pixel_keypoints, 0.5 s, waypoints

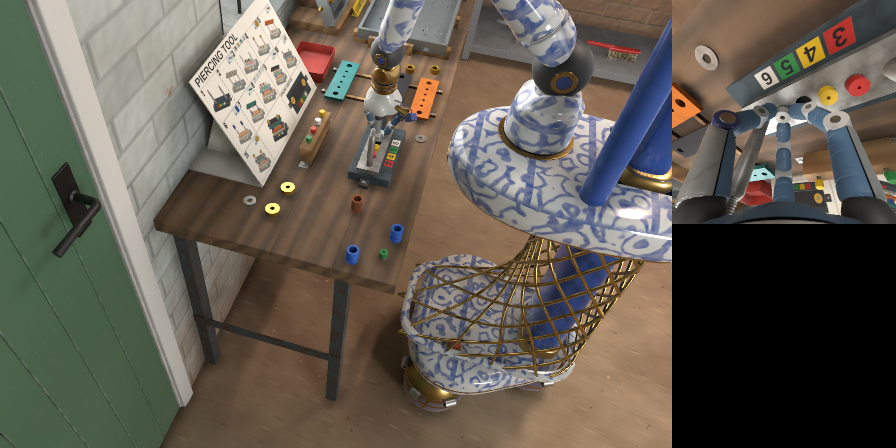R 112 -235 1448, 0 55 83, -97 19 -13, 16, tips 0 -18 147, 14 7 146, -13 7 146. Base. Camera 1745, 5 -66 -75

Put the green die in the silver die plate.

R550295473556347475537352474t500495500i506504500m495503500 B501499500
